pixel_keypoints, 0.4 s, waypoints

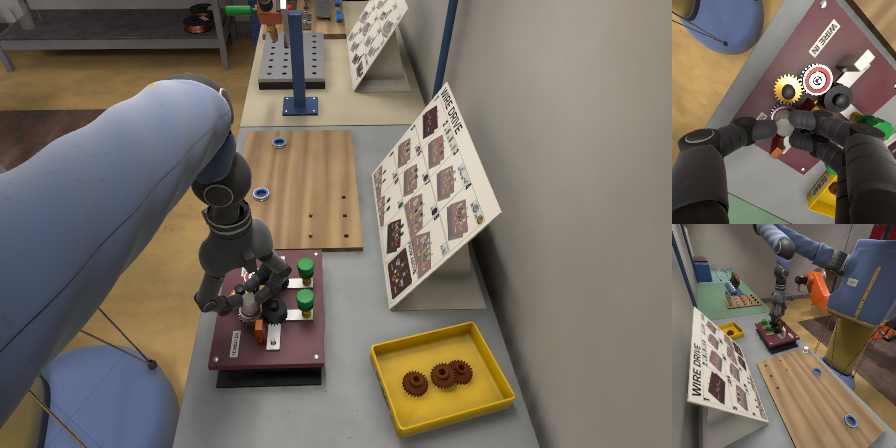R -149 127 757, -1 70 71, 80 -42 43, 13, tips 0 -19 158, 15 14 159, -15 17 161. Base. Camera 730, 1 -71 -71

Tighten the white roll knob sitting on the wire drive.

R401540501399615503423604499t500496500i500506500m500505500
